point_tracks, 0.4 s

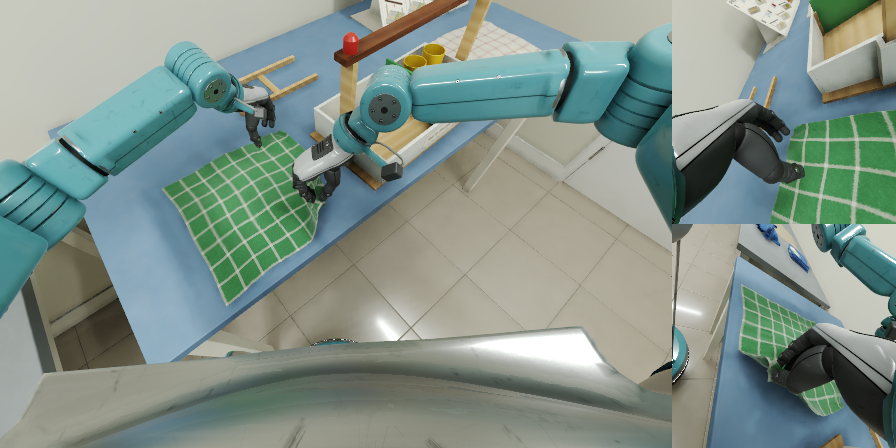R -33 -55 516, 0 47 88, -100 7 -4, 0, tips 17 41 123, 21 55 124, 4 56 124. L -168 -215 614, 0 48 88, -21 86 -47, 50, tips 14 -13 124, 22 -79 125, 4 -79 125. Base. Camera 493, 0 -47 -88
0: (313.4, 151.0, 0.410)
1: (323.1, 194.5, 0.516)
2: (312.9, 195.2, 0.515)
3: (0.017, 0.041, 0.123)
4: (0.021, 0.055, 0.124)
5: (0.004, 0.056, 0.124)
10: (247.8, 81.7, 0.509)
11: (257.4, 141.4, 0.598)
12: (267.8, 120.4, 0.631)
13: (0.014, -0.013, 0.124)
14: (0.022, -0.079, 0.125)
15: (0.004, -0.079, 0.125)
base: (0.000, 0.000, 0.000)

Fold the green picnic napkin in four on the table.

3: (0.017, 0.051, 0.119)
4: (0.021, 0.047, 0.121)
5: (0.004, 0.054, 0.123)
10: (256.8, 85.3, 0.520)
11: (265.6, 143.5, 0.609)
12: (274.2, 122.3, 0.642)
13: (0.015, -0.013, 0.125)
15: (0.004, -0.080, 0.125)
